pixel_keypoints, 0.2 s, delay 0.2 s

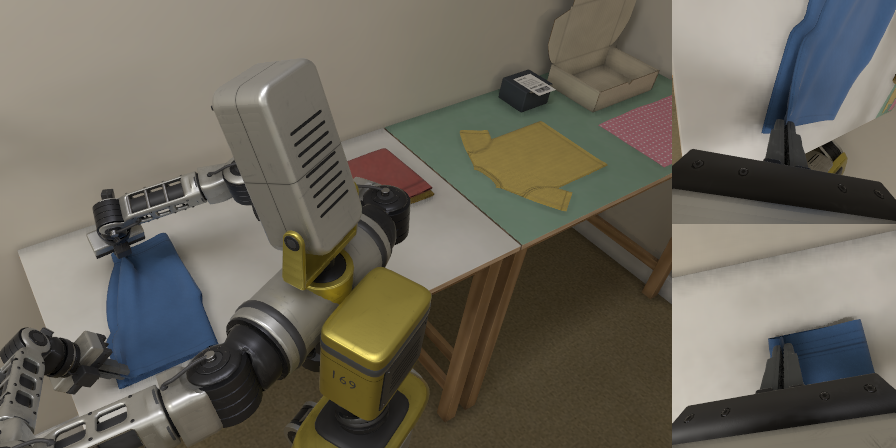R -499 64 1482, -20 38 90, 85 -39 36, 3. L -420 288 1247, 50 35 79, 68 -73 -10, 3. Base. Camera 1100, 4 -74 -67

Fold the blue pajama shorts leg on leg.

R278515501281544502287540500 L229713502287719501282728501 B500500500
